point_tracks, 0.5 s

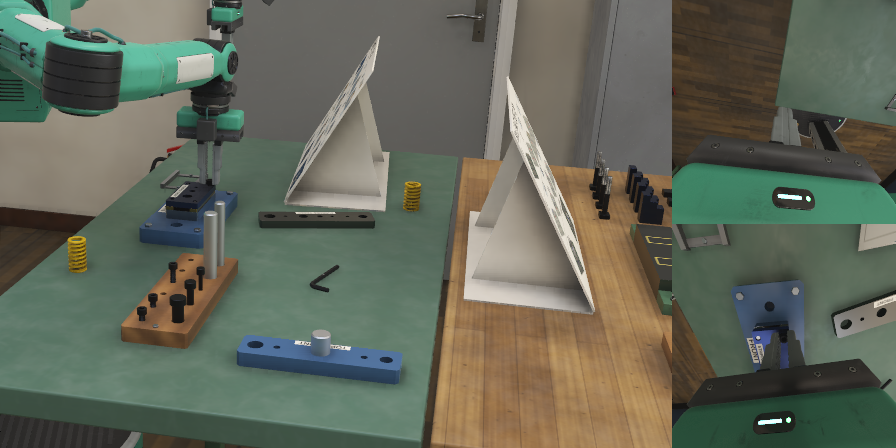R -225 -84 1713, -6 94 34, 100 7 -4, 11. L -250 -376 2203, -5 94 33, -14 32 -94, 0. Base. Camera 582, 5 -94 -34
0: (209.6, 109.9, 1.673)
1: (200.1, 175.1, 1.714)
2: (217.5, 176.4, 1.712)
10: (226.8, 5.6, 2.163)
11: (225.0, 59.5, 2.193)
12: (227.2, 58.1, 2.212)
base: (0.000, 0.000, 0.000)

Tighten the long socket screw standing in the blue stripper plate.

0: (209.6, 110.4, 1.672)
1: (195.9, 175.8, 1.711)
2: (222.0, 176.9, 1.713)
10: (226.9, 5.6, 2.163)
11: (225.1, 59.6, 2.193)
12: (227.3, 58.1, 2.212)
